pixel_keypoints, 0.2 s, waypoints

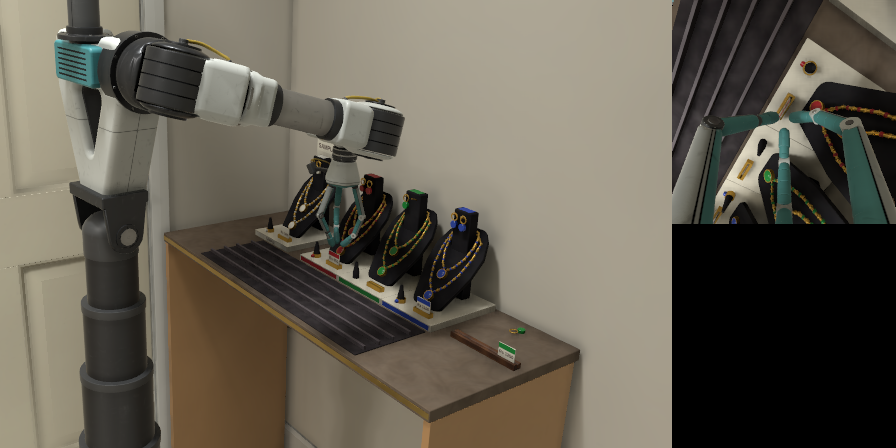R 4 42 1881, -8 95 30, 79 -12 60, 16, tips 0 -14 199, 12 7 199, -12 8 199. Base. Camera 722, 4 -95 -32

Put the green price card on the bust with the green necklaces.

R516454481507528482516526480t500500500i499500500m500500500 B500500500
